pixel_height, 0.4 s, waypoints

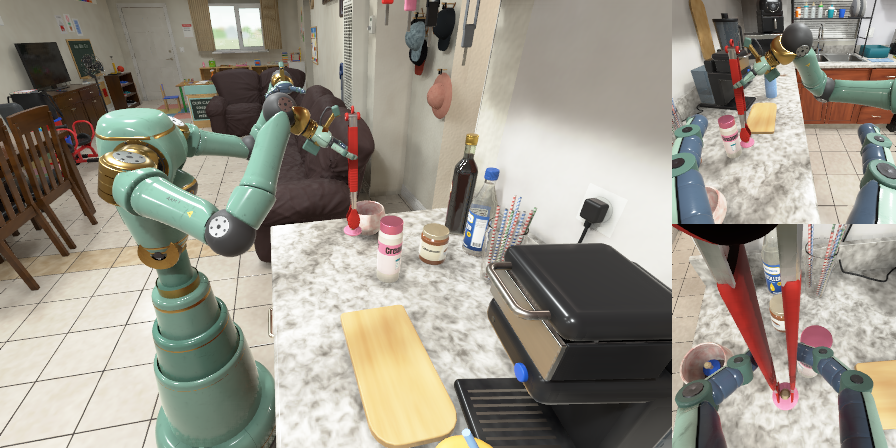R 31 225 679, 82 56 12, 14 0 -99, 14, tips 0 -16 96, 0 9 96. L -139 140 949, 20 7 -98, -98 8 -19, 83, tips 0 50 96, 0 -49 97. Camera 527, -1 50 86, 100 2 0

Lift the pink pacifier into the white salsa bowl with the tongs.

R363138304500478500486t500518492i500475485 L285093387500500500500
